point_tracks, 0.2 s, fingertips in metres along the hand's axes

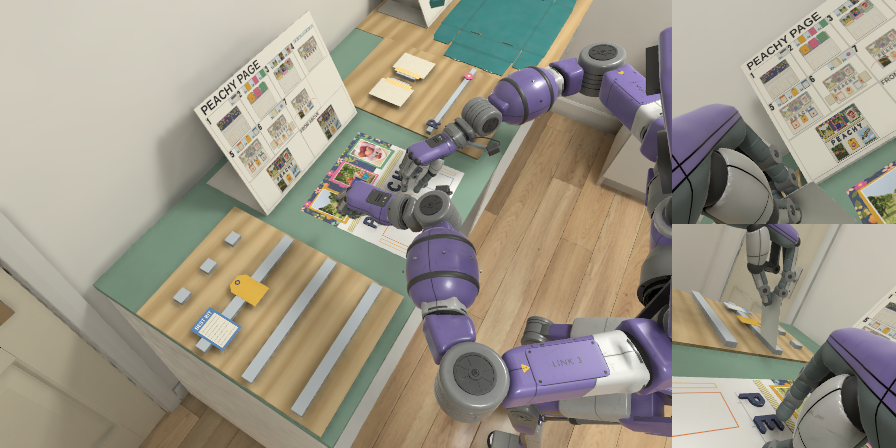R 177 -86 1140, -33 76 55, -87 -3 -49, 10, tips 15 29 125, 16 64 125, 6 43 75, -10 40 66. L 29 -26 1013, -39 33 86, 78 62 11, 0, tips 15 -41 125, 24 -53 126, 7 -54 126, -10 -41 61. Base. Camera 947, 0 -57 -82
0: (433.1, 142.6, 1.074)
1: (415.5, 186.8, 1.148)
2: (405.4, 186.0, 1.133)
3 thumb: (0.015, 0.029, 0.125)
4 index: (0.016, 0.064, 0.125)
5 middle: (0.006, 0.043, 0.075)
6 ring: (-0.010, 0.040, 0.066)
10: (375.4, 188.1, 0.910)
11: (352.8, 213.4, 1.014)
12: (345.4, 207.4, 1.012)
13 thumb: (0.015, -0.041, 0.125)
14 index: (0.024, -0.053, 0.126)
15 middle: (0.007, -0.054, 0.126)
16 ring: (-0.010, -0.041, 0.061)
base: (0.000, 0.000, 0.000)

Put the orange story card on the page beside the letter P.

0: (433.0, 142.7, 1.075)
1: (415.4, 186.9, 1.148)
2: (405.4, 186.1, 1.134)
4 index: (0.015, 0.063, 0.125)
6 ring: (-0.011, 0.040, 0.066)
10: (397.5, 178.1, 0.925)
11: (377.6, 207.5, 1.029)
12: (369.9, 202.1, 1.029)
13 thumb: (0.015, -0.046, 0.122)
14 index: (0.023, -0.050, 0.125)
15 middle: (0.006, -0.051, 0.124)
